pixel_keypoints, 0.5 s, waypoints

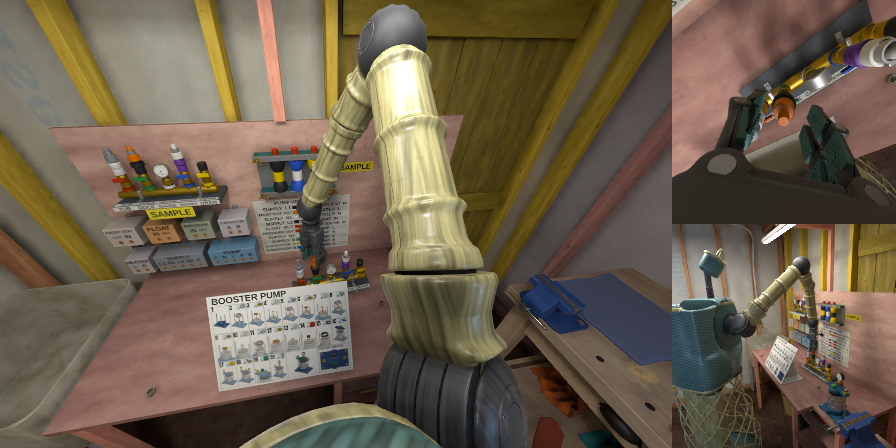R -87 133 891, 1 82 58, 81 33 -49, 56. Base. Head -49 35. Camera 822, 0 -81 -58

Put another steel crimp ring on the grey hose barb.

R450502385447537396463549392 B500500500 E500500
